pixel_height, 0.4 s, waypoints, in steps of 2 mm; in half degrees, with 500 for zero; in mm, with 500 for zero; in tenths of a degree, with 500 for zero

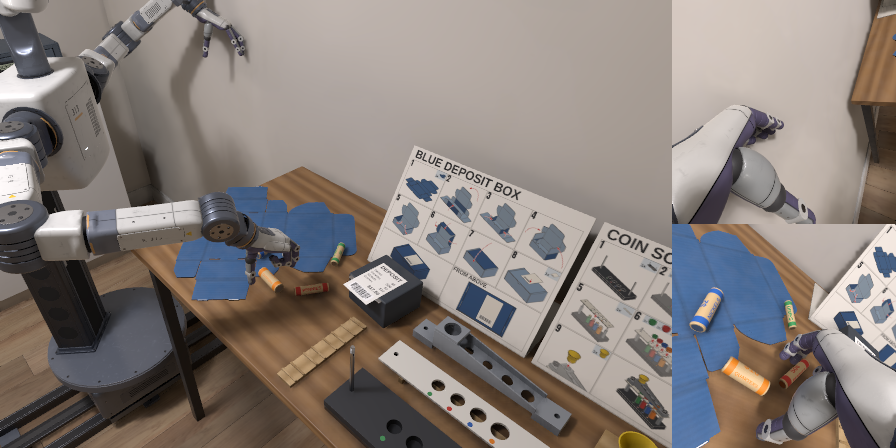R -145 699 806, 0 100 0, 78 0 63, 81, tips 15 -2 124, 24 92 126, 6 96 125, -10 40 66, -22 39 60. L -371 461 1607, 6 99 -11, -100 6 2, 96, tips 15 12 123, 21 -106 124, 4 -108 125, -8 -105 122, -19 -97 105. Base. Camera 1553, 0 58 81, 100 0 0

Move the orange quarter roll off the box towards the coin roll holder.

R269269424500501500466t500520500i500484500m500481500r500500501l500500500 L226049547498494499500t500500500i500500500m499502500r483484493l475476481 B500500500
